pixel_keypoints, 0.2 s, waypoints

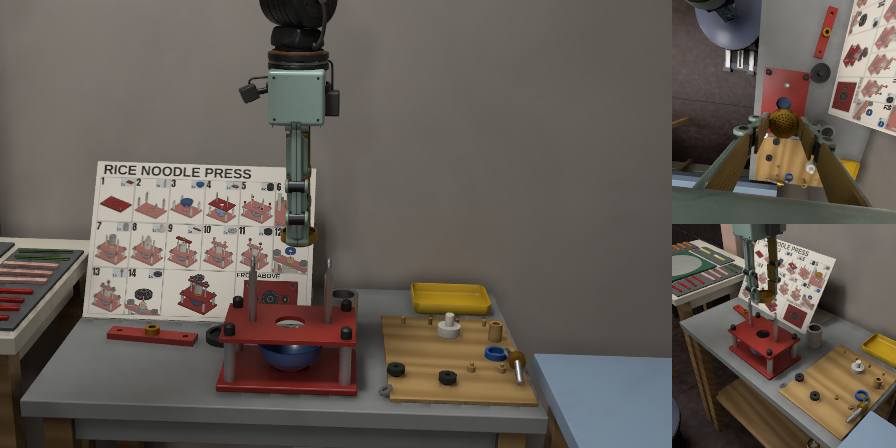R -58 -2 1312, -1 95 30, 1 -30 95, 56. Camera 1406, 3 -95 -30

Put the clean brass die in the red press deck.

R457427511454548513456528506
